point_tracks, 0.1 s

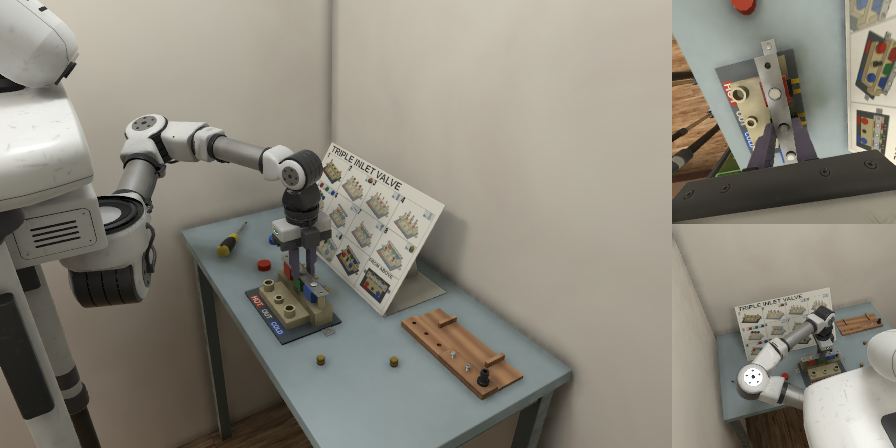R -69 97 1014, -1 88 47, 86 -23 46, 24. Base. Camera 646, 1 -88 -47
0: (300.9, 218.3, 0.958)
1: (292.5, 272.3, 1.004)
2: (311.2, 266.5, 1.024)
base: (0.000, 0.000, 0.000)

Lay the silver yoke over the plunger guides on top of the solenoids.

0: (300.8, 217.8, 0.958)
1: (290.3, 272.8, 1.002)
2: (313.3, 265.7, 1.027)
